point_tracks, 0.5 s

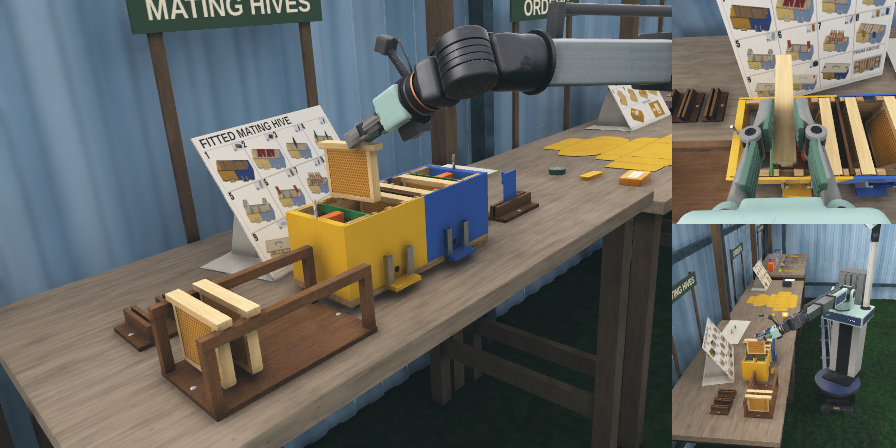R 39 -139 884, -55 28 78, 73 -27 62, 19. Camera 408, -10 -95 -31
0: (409.1, 101.1, 0.790)
1: (350.8, 137.7, 0.872)
2: (367.9, 133.4, 0.896)

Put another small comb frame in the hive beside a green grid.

0: (411.8, 144.7, 0.807)
1: (358.0, 173.4, 0.895)
2: (366.8, 170.7, 0.908)
